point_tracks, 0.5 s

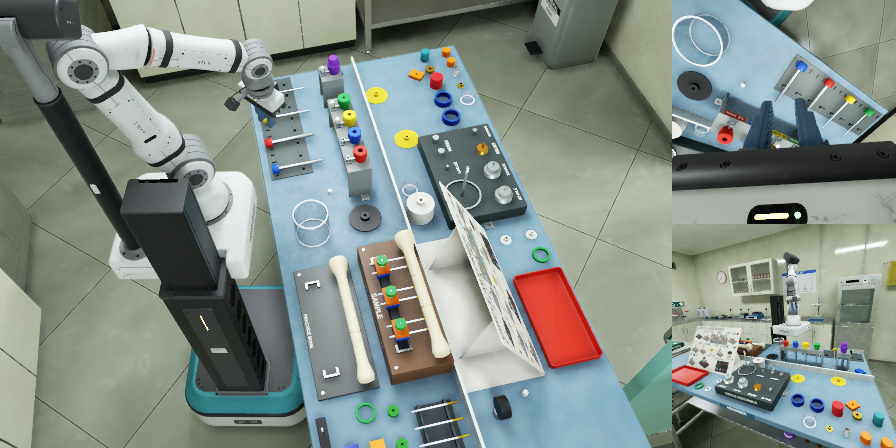R -177 -267 1559, 2 45 89, -78 -56 30, 22. Base. Camera 1466, -5 -56 -82
0: (259.6, 88.2, 1.452)
1: (271.8, 122.7, 1.553)
2: (259.5, 114.3, 1.566)
base: (0.000, 0.000, 0.000)

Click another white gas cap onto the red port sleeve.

0: (259.6, 88.1, 1.453)
1: (271.8, 122.6, 1.554)
2: (259.5, 114.2, 1.566)
base: (-0.117, -0.002, 0.044)
